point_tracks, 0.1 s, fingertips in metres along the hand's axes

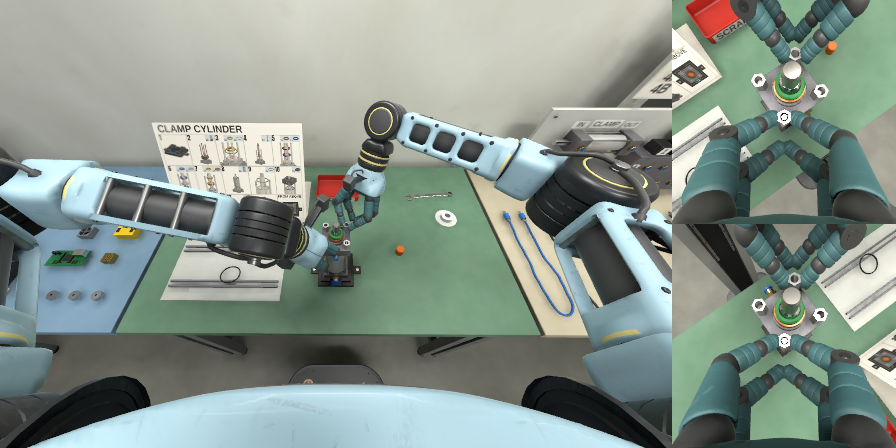R 35 -8 537, -26 82 51, -81 -47 34, 7, tips 19 -11 130, 19 12 130, -19 5 128, -19 -5 128. L -35 57 493, 26 23 94, 81 48 -34, 7, tips 19 12 130, 19 -11 130, -19 -5 128, -19 6 129. Base. Head 0 54. Camera 623, 0 -58 -81
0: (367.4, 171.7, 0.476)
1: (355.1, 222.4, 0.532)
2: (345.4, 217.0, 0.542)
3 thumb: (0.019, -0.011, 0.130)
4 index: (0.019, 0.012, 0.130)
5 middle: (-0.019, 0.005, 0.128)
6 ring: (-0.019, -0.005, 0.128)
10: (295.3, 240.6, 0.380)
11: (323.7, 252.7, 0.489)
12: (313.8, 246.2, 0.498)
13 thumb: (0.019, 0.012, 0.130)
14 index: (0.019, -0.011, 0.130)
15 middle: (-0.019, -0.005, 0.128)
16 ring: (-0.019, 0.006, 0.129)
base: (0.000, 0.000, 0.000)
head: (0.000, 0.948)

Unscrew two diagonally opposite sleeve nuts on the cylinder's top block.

0: (354.6, 167.5, 0.483)
1: (351.6, 219.2, 0.537)
2: (343.2, 217.6, 0.540)
3 thumb: (0.019, -0.007, 0.129)
4 index: (0.019, 0.006, 0.128)
5 middle: (-0.019, 0.000, 0.126)
6 ring: (-0.019, 0.000, 0.126)
10: (310.5, 247.2, 0.373)
11: (326.6, 251.4, 0.490)
12: (317.5, 249.5, 0.492)
13 thumb: (0.019, 0.008, 0.129)
14 index: (0.019, -0.005, 0.128)
15 middle: (-0.019, 0.000, 0.126)
16 ring: (-0.019, 0.001, 0.126)
